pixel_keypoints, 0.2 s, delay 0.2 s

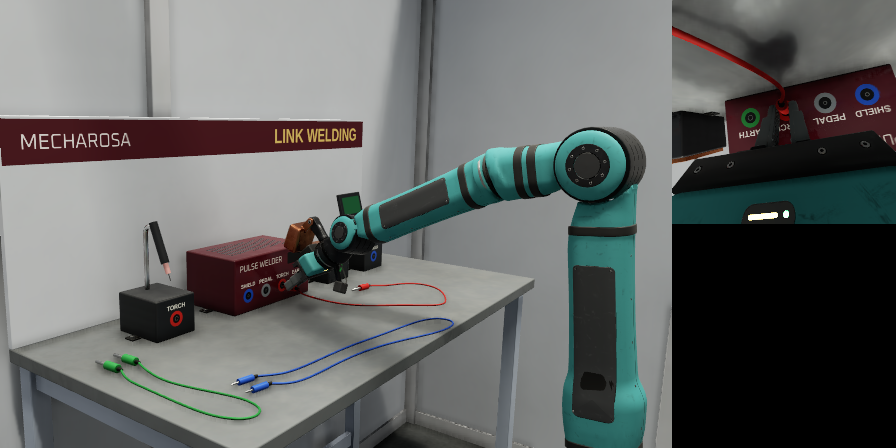R -104 144 1508, -64 54 55, -58 13 -80, 15. Base. Camera 452, 2 -99 -17

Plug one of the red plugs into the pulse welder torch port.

R481550507454585503448588510 B500500500
